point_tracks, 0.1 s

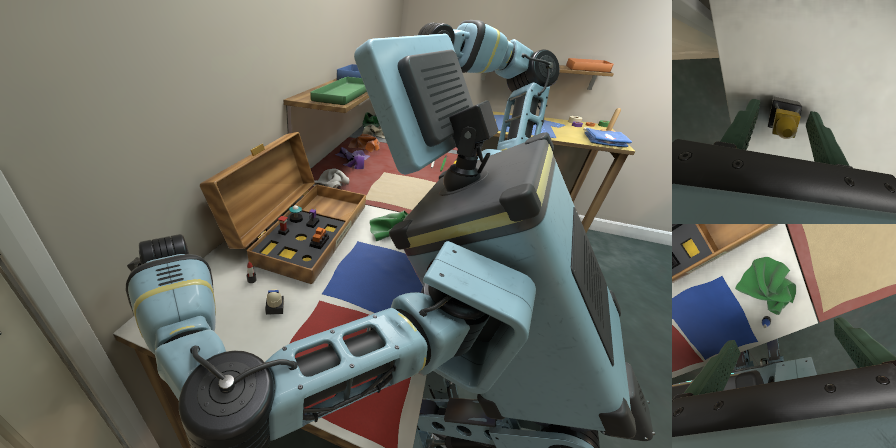R 237 -277 918, -3 84 55, 54 -45 71, 110. L -334 213 703, -18 75 64, 61 -42 67, 55. Base. Camera 1374, 3 -84 -55
0: (427.8, 77.2, 0.852)
1: (411.3, 129.3, 0.871)
2: (427.7, 118.4, 0.964)
10: (171.4, 287.8, 0.627)
11: (194.7, 311.9, 0.729)
12: (162.1, 333.9, 0.678)
base: (0.000, 0.000, 0.000)

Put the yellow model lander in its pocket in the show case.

10: (171.4, 287.8, 0.627)
11: (188.8, 316.0, 0.719)
12: (168.7, 329.5, 0.688)
